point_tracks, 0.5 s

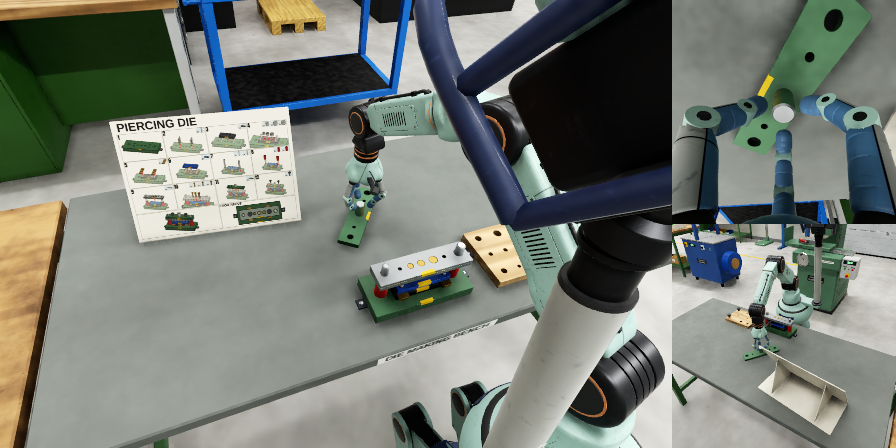R 66 -62 1023, -4 68 73, -96 -24 17, 37, tips 0 -27 147, 23 13 146, -23 13 147. Base. Camera 759, 3 -69 -73
0: (363.6, 164.8, 0.935)
1: (369.6, 202.4, 1.018)
2: (349.4, 197.7, 1.028)
3: (0.000, -0.027, 0.147)
4: (0.023, 0.013, 0.146)
5: (-0.023, 0.013, 0.147)
base: (0.000, 0.000, 0.000)

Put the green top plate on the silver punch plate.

0: (362.6, 174.5, 0.957)
1: (366.7, 210.1, 1.041)
2: (350.6, 206.3, 1.049)
3: (0.000, -0.020, 0.146)
4: (0.017, 0.010, 0.145)
5: (-0.015, 0.009, 0.145)
